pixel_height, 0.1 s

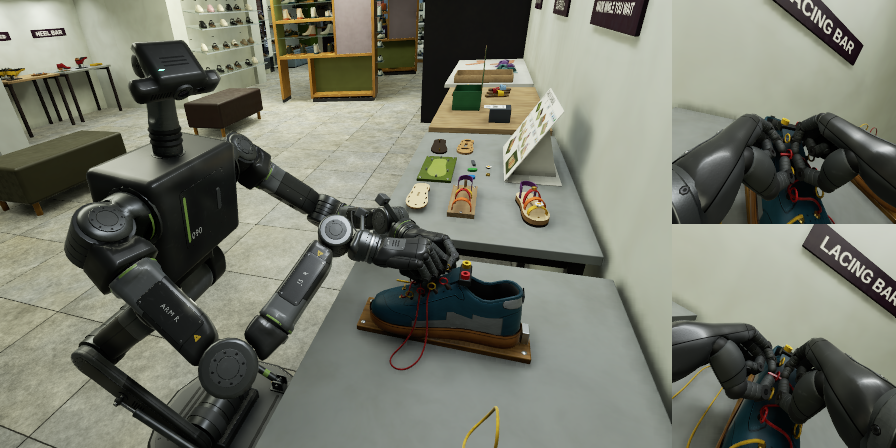R 172 486 649, 60 80 -8, 75 -59 -30, 0, tips 17 39 106, 19 52 109, 7 45 62, -10 43 56, -22 42 51. L 174 487 663, -11 35 -93, -91 34 23, 0, tips 17 -36 106, 18 -58 108, 6 -43 74, -10 -41 67, -21 -39 60. Base. Camera 607, -3 47 88, 100 6 0

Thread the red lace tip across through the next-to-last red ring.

R436278121500500500501t501506497i501493496m500499501r500499500l500500500 L436274119t500503500i501505500m500499501r500500501l500500500 B500500500
